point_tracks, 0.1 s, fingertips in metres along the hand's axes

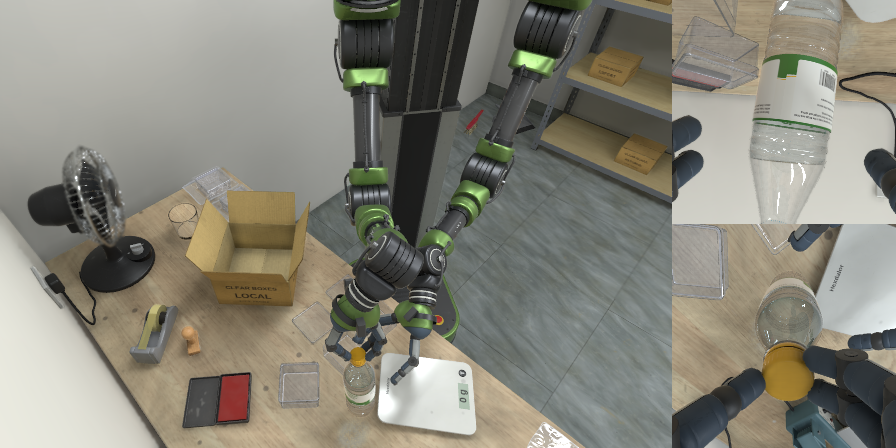R 41 252 840, 5 80 59, 97 -17 15, 23, tips 0 -20 144, 12 20 146, -12 21 147. L 90 288 928, -69 72 -3, 61 57 -55, 100, tips 0 59 145, 12 -58 147, -12 -58 147. Camera 1867, -1 -69 -72
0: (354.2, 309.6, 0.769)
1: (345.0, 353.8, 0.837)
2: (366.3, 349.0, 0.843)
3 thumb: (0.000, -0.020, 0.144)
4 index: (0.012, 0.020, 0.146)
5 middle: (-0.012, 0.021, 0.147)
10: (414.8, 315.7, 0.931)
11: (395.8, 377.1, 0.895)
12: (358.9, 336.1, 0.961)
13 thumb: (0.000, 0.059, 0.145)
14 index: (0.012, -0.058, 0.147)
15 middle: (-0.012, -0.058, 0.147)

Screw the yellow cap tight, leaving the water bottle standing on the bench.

0: (353.4, 303.7, 0.753)
1: (347.9, 348.4, 0.822)
2: (362.0, 345.2, 0.827)
3 thumb: (0.000, 0.006, 0.133)
4 index: (0.012, -0.002, 0.137)
5 middle: (-0.012, -0.005, 0.136)
10: (425.8, 304.6, 0.932)
11: (407.1, 365.4, 0.895)
12: (369.5, 325.2, 0.961)
13 thumb: (0.000, 0.060, 0.145)
14 index: (0.012, -0.058, 0.146)
15 middle: (-0.012, -0.058, 0.146)
